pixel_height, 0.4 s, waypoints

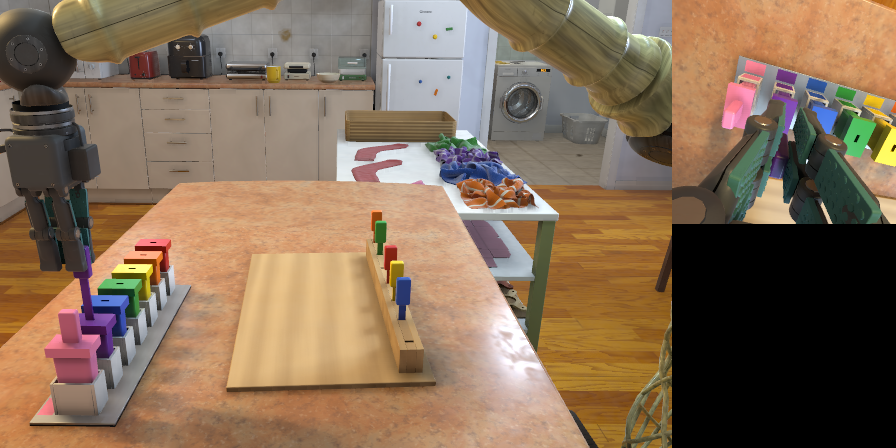R -318 270 642, 1 100 1, 2 -1 100, 11. Base. Camera 454, 0 34 94, 100 -1 0

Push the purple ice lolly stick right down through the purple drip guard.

R066256179500500500489 B500500500
